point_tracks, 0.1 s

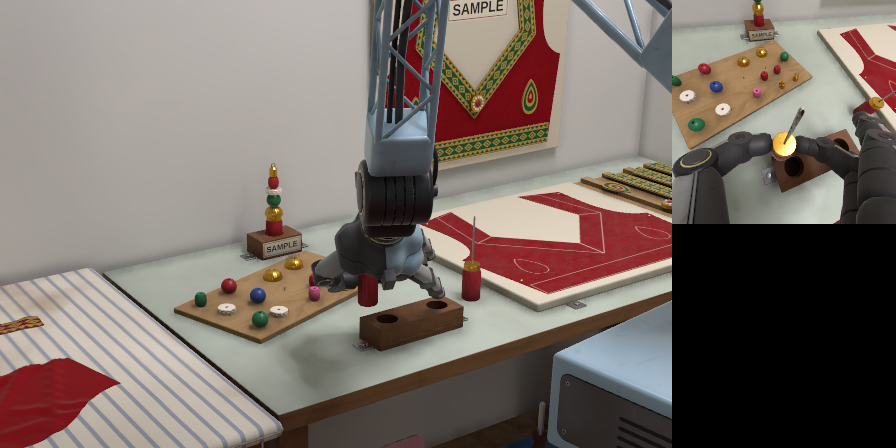R 45 80 1597, -9 43 90, 98 -13 16, 23, tips 0 -26 158, 30 98 176, 0 21 160, -30 98 176. Camera 696, 0 -94 -34
0: (377.0, 244.6, 1.489)
1: (351.6, 281.5, 1.593)
2: (381.2, 277.2, 1.600)
3: (0.000, -0.026, 0.158)
4: (0.030, 0.098, 0.176)
5: (0.000, 0.021, 0.160)
6: (-0.030, 0.098, 0.176)

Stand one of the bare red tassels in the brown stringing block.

0: (378.0, 245.6, 1.496)
1: (358.3, 281.3, 1.602)
2: (377.8, 278.5, 1.607)
3: (0.000, -0.020, 0.155)
4: (0.030, 0.099, 0.175)
5: (0.000, 0.013, 0.156)
6: (-0.030, 0.099, 0.175)
